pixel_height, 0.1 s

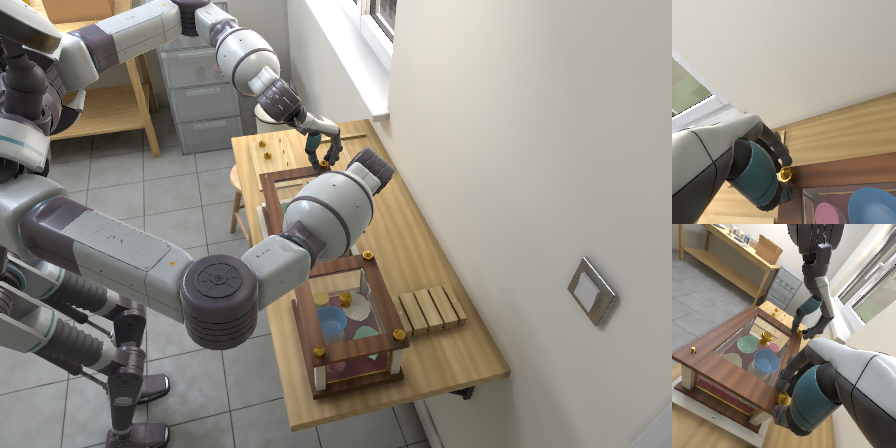R 32 897 963, 1 100 0, -23 0 97, 22, tips 21 37 153, 33 79 154, 8 80 154. L -29 895 1186, 0 100 -2, -80 -1 -60, 25, tips 22 -35 154, 34 -80 155, 9 -80 155. Base. Camera 1067, 1 70 72, 100 -1 0

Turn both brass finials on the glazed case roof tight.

R345213171499453501501t500500500i500501500m501500500 L322160172502451501499t500500500 B500500500
